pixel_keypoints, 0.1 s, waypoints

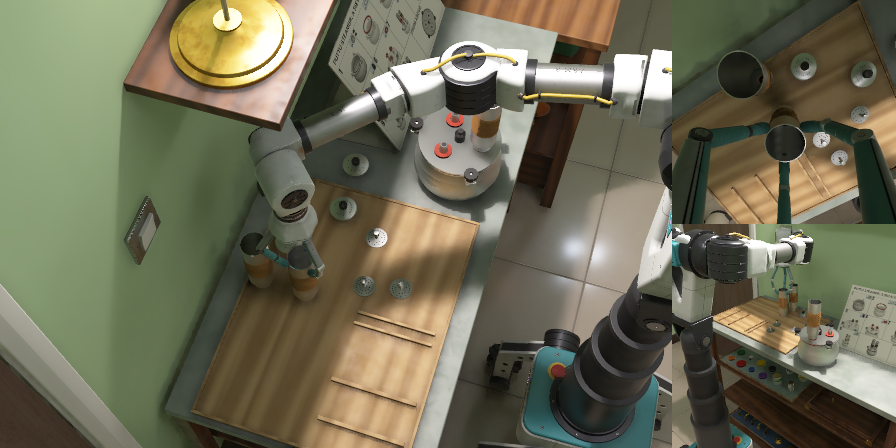R -68 69 1771, 5 47 88, 98 -18 4, 47, tips 0 -28 199, 26 16 199, -26 16 199. Base. Camera 1747, -4 -47 -88

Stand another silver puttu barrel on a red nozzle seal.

R459497489451546490478539489t500515496i480488494m519488494 B500500500
